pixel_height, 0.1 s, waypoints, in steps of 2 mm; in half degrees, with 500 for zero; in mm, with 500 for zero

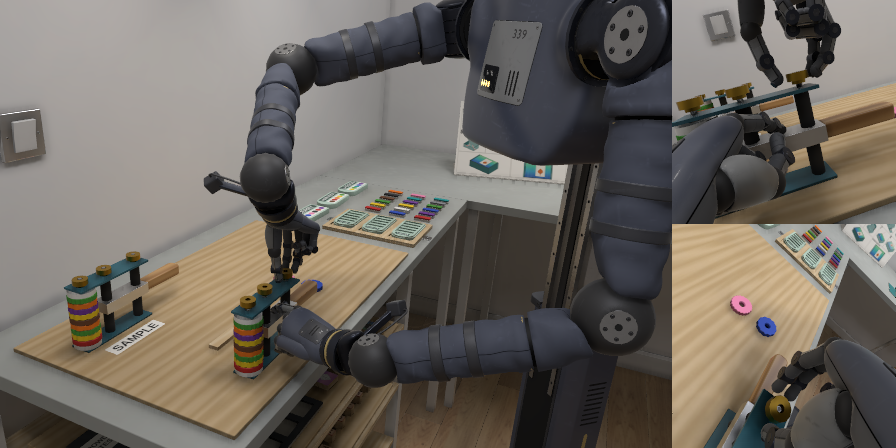R -73 427 913, -1 100 0, 35 0 94, 30, tips 15 24 125, 23 69 126, 6 69 125, -10 40 66, -21 39 60. L -45 531 851, -24 72 65, 77 54 -33, 0, tips 33 -78 94, 29 -110 121, 6 -40 64, -10 -37 59, -22 -38 54. Camera 1423, 1 35 94, 100 -4 0

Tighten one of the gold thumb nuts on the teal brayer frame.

R283268498500501500491t500506500i500494500m500495500r500501500l501500500 L298347438497501496500t500500500i494530505m500500500r500500500l501501500
